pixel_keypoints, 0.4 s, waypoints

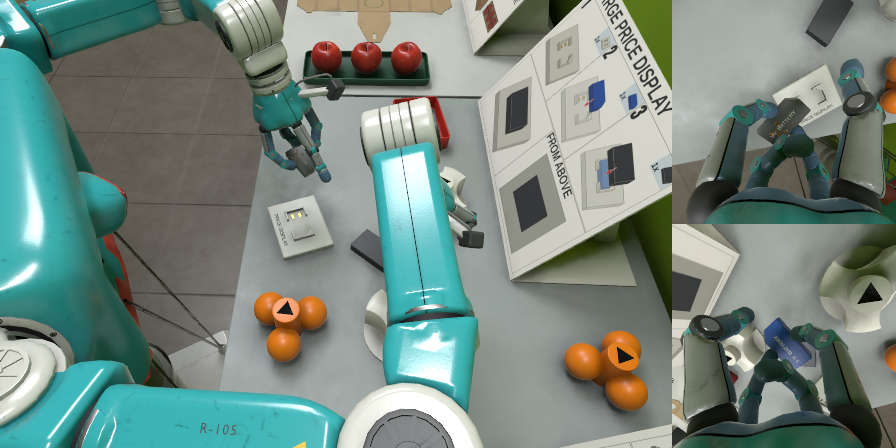R 122 16 659, 27 47 84, -96 5 28, 16, tips 0 -46 123, 18 0 125, 0 -17 79, -18 0 124. L -56 -106 763, 26 69 68, 54 48 -69, 43, tips 0 74 123, 18 0 124, 0 17 79, -18 0 124. Camera 667, -1 -59 -81

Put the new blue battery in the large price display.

R531412526559492520538484523t500500501i482500492m500500500r518500491 L442259526482363533458347526t500499500i481500490m500500500r519500490
